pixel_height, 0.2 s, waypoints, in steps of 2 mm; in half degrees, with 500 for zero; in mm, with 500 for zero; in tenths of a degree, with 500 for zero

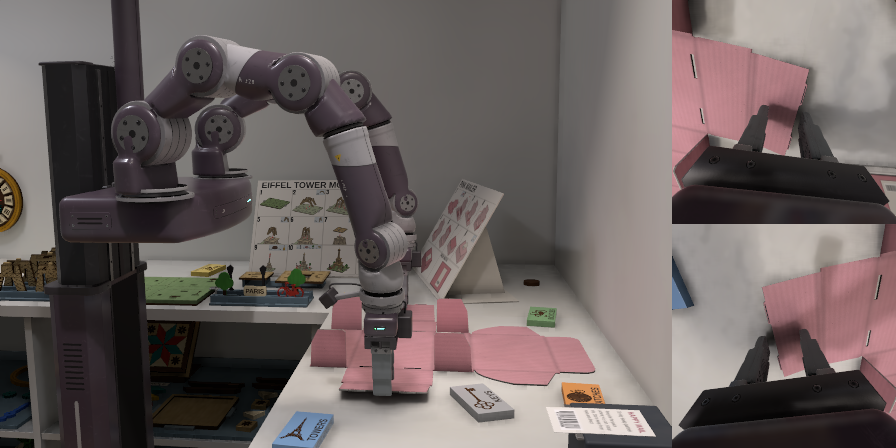R 69 415 1105, 2 99 10, 15 -10 98, 44. L 142 415 1600, -1 100 -10, 15 10 98, 44. Base. Camera 1208, 0 15 99, 100 2 0

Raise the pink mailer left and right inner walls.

R382388387 L401307388500501500500 B500500500
